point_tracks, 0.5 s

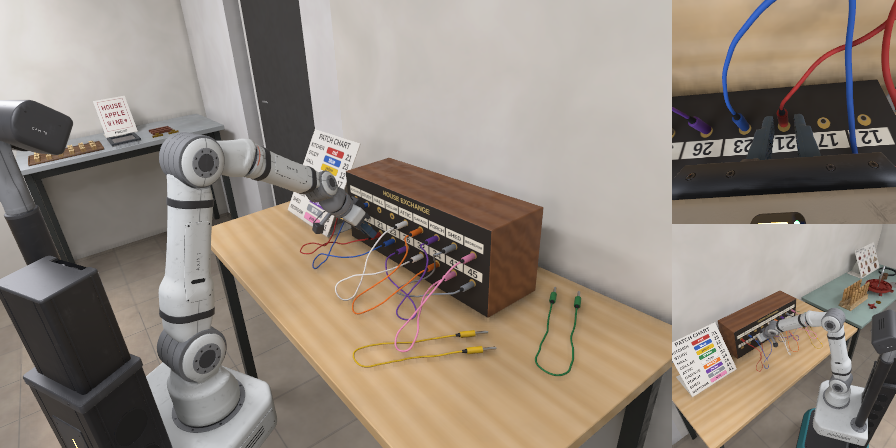R 93 21 1296, 59 52 61, -53 -31 79, 24. Base. Camera 682, -11 -90 -43
0: (343.0, 207.5, 1.222)
1: (372.1, 232.9, 1.279)
2: (363.1, 227.9, 1.313)
base: (0.000, 0.000, 0.000)

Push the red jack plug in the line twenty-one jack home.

0: (346.6, 210.5, 1.232)
1: (375.3, 235.4, 1.289)
2: (366.3, 230.4, 1.323)
